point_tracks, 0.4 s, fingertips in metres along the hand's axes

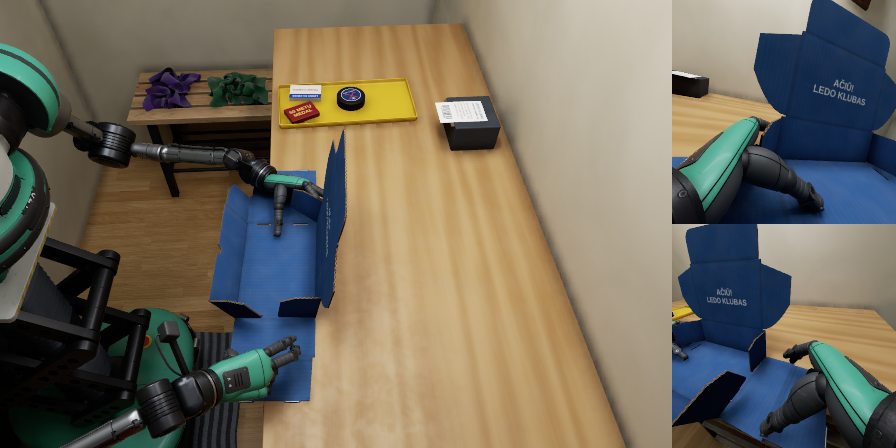R -132 220 935, 7 -4 100, 98 -16 -8, 96, tips 15 -10 124, 23 104 125, 6 104 125, -10 40 66, -22 39 60. L -64 -2 1156, 33 93 -15, -92 35 18, 96, tips 36 15 120, 23 -106 124, 6 -106 125, -10 -40 66, -23 -39 60. Base. Camera 1775, 0 -63 -78
0: (242.9, 369.7, 0.815)
1: (227.6, 353.0, 0.939)
2: (292.0, 343.6, 0.930)
3 thumb: (0.015, -0.010, 0.124)
4 index: (0.023, 0.104, 0.125)
5 middle: (0.006, 0.104, 0.125)
6 ring: (-0.010, 0.040, 0.066)
7 little: (-0.022, 0.039, 0.060)
10: (287.9, 171.2, 1.174)
11: (281.3, 231.4, 1.167)
12: (329.9, 212.5, 1.146)
13 thumb: (0.036, 0.015, 0.120)
14 index: (0.023, -0.106, 0.124)
15 middle: (0.006, -0.106, 0.125)
16 ring: (-0.010, -0.040, 0.066)
17 little: (-0.023, -0.039, 0.060)
base: (0.000, 0.000, 0.000)

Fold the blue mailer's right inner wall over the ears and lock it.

0: (208.9, 383.3, 0.820)
1: (211.0, 375.5, 0.949)
2: (267.9, 352.5, 0.927)
3 thumb: (0.015, -0.009, 0.124)
5 middle: (0.006, 0.103, 0.125)
7 little: (-0.021, 0.039, 0.060)
10: (284.9, 175.4, 1.179)
11: (282.2, 235.7, 1.176)
12: (328.0, 214.1, 1.144)
13 thumb: (0.015, 0.015, 0.120)
14 index: (0.025, -0.109, 0.122)
16 ring: (-0.010, -0.039, 0.066)
17 little: (-0.023, -0.038, 0.060)
